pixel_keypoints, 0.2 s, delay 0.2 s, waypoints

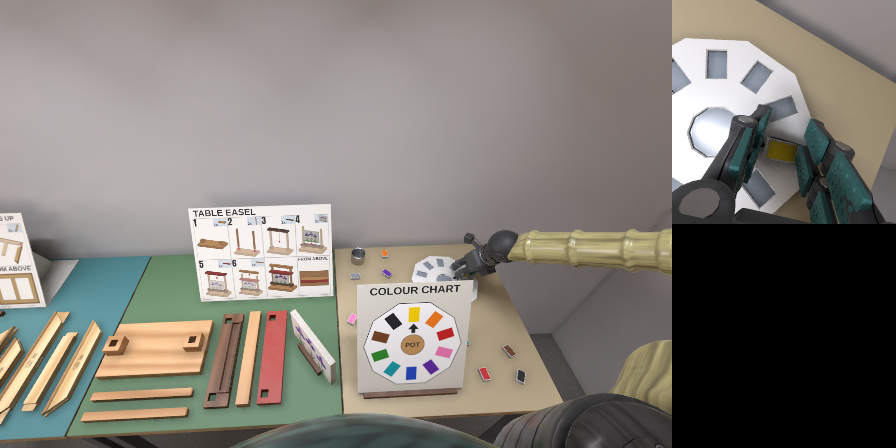R 426 147 1059, -10 38 92, 96 -19 19, 38. Base. Camera 883, 0 -72 -69

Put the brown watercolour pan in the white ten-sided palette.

R646549500621566501633562499 B500500500
